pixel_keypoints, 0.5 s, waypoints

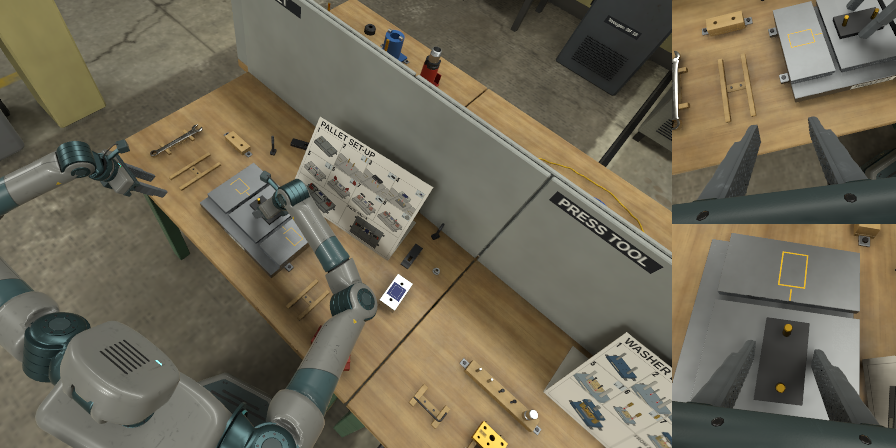R -231 -54 1367, -45 10 89, 70 -58 42, 70. L -532 -115 1229, 32 15 94, 64 69 -33, 60. Base. Camera 1239, 10 -50 -86

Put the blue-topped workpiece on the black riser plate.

R452469455428484463457465462 L288426500327454500313427500 B500500500
